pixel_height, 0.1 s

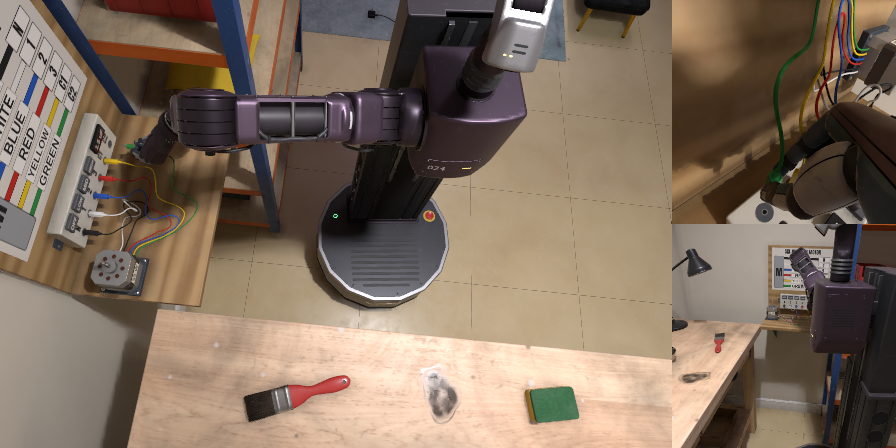R -394 923 491, -86 42 31, -11 43 -90, 0, tips 13 31 105, 13 50 106, 6 37 55, -8 36 48, -18 35 44. Base. Camera 998, 5 94 33, 100 -6 0

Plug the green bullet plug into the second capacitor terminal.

R131146074500499500500t500509497i502491497m500500501r500500500l501499500 B500500500
